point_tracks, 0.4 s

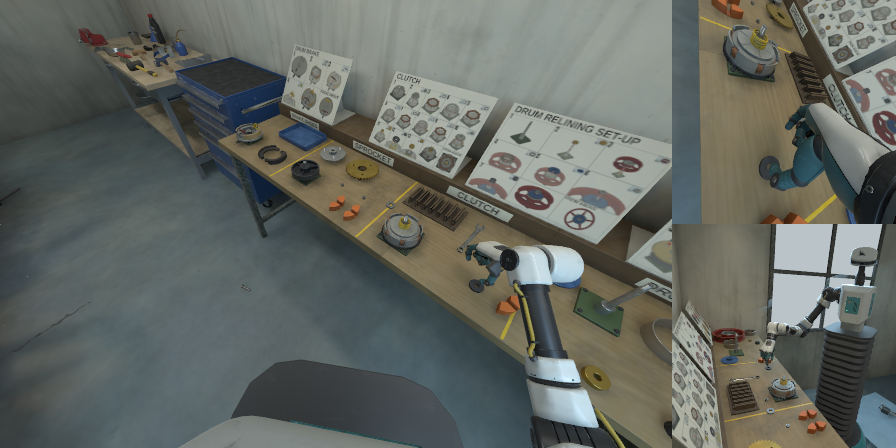R 405 133 702, -3 66 75, -14 -74 65, 41, tips 15 8 117, 15 85 118, 6 44 74, -10 40 67, -22 39 59. Base. Camera 678, 0 -66 -75
0: (495.6, 244.1, 0.613)
1: (479.5, 278.1, 0.682)
2: (468.7, 259.8, 0.722)
3: (0.015, 0.008, 0.117)
4: (0.015, 0.085, 0.118)
5: (0.006, 0.044, 0.074)
6: (-0.010, 0.040, 0.067)
7: (-0.022, 0.039, 0.059)
base: (0.000, 0.000, 0.000)

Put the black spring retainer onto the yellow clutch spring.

0: (499.4, 260.6, 0.627)
1: (484.2, 292.1, 0.698)
2: (473.6, 273.3, 0.738)
3: (0.015, 0.009, 0.117)
4: (0.015, 0.086, 0.118)
6: (-0.010, 0.040, 0.066)
7: (-0.021, 0.039, 0.060)
